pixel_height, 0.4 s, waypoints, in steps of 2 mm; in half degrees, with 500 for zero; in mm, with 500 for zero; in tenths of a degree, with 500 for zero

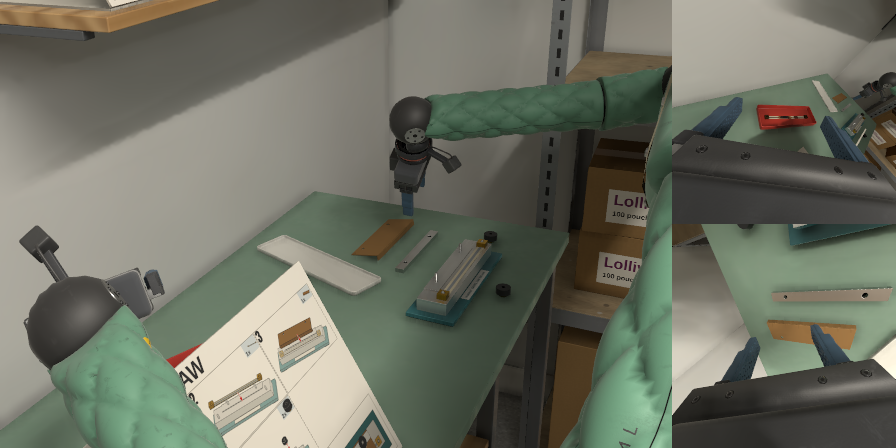R 138 650 1530, 5 90 42, -35 41 -84, 72. L -281 456 800, -20 38 90, 93 -22 30, 110. Base. Camera 1584, -1 42 91, 100 3 0

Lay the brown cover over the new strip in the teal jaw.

R398195463492427448500 L101298564500500500500 B500500500
